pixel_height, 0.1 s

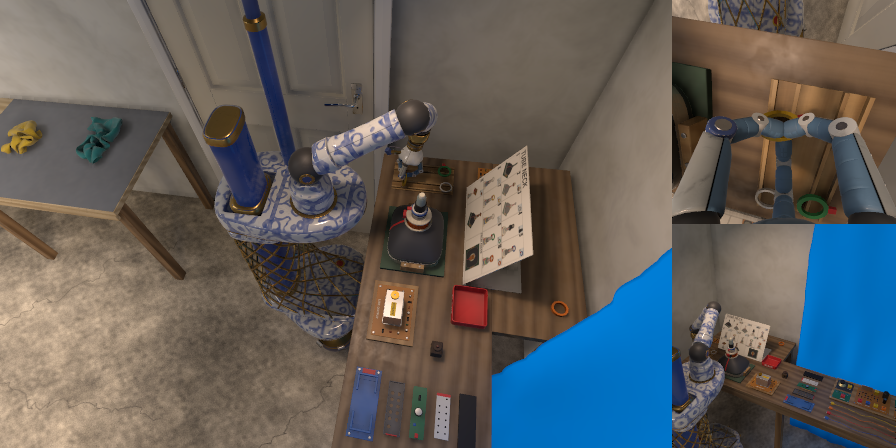R 163 1315 1044, -20 97 -13, 51 22 83, 2, tips 0 -7 132, 5 3 133, -12 7 131. Base. Camera 1366, -7 84 53, 100 8 0

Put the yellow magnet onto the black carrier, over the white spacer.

R404175051503500513498t500505496i492496494m505498497
